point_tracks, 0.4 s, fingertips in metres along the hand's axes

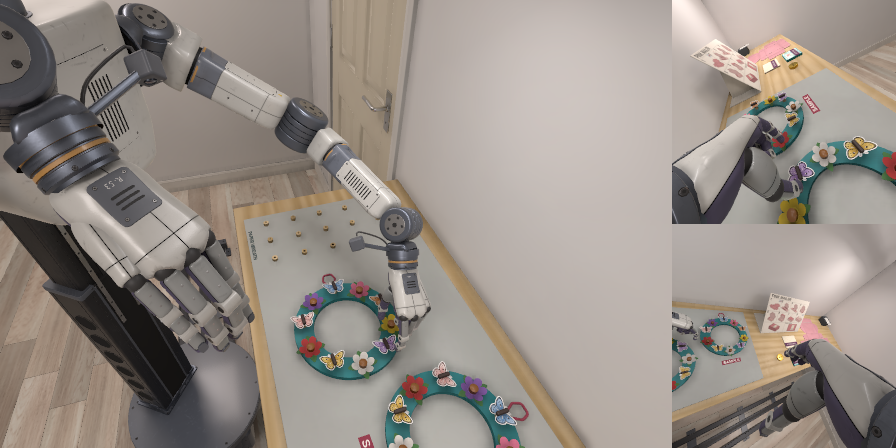R -138 65 362, 0 73 68, 87 34 -37, 96, tips 15 -12 123, 21 106 124, 4 106 125, -13 107 122, -28 104 102. L 113 220 778, -20 80 56, -33 -60 73, 43, tips 15 -7 124, 15 -87 125, 7 -44 73, -10 -40 64, -22 -39 58. Base. Camera 800, 0 -73 -68
0: (151.5, 191.8, 0.281)
1: (151.5, 266.8, 0.383)
2: (238.9, 315.7, 0.341)
3 thumb: (0.015, -0.012, 0.123)
4 index: (0.021, 0.106, 0.124)
5 middle: (0.004, 0.106, 0.125)
6 ring: (-0.013, 0.107, 0.122)
7 little: (-0.028, 0.104, 0.102)
10: (407.3, 288.3, 0.710)
11: (382.8, 316.9, 0.801)
12: (396.2, 341.5, 0.755)
13 thumb: (0.015, -0.007, 0.124)
14 index: (0.015, -0.087, 0.125)
15 middle: (0.007, -0.044, 0.073)
16 ring: (-0.010, -0.040, 0.064)
17 little: (-0.022, -0.039, 0.058)
base: (0.000, 0.000, 0.000)

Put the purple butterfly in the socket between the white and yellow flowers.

0: (151.3, 192.5, 0.281)
1: (151.3, 267.3, 0.383)
2: (238.8, 316.4, 0.341)
10: (399.1, 312.6, 0.608)
11: (380.7, 337.9, 0.707)
12: (395.3, 367.4, 0.664)
13 thumb: (0.015, -0.008, 0.124)
14 index: (0.015, -0.086, 0.126)
15 middle: (0.007, -0.044, 0.074)
16 ring: (-0.010, -0.040, 0.066)
17 little: (-0.021, -0.039, 0.060)
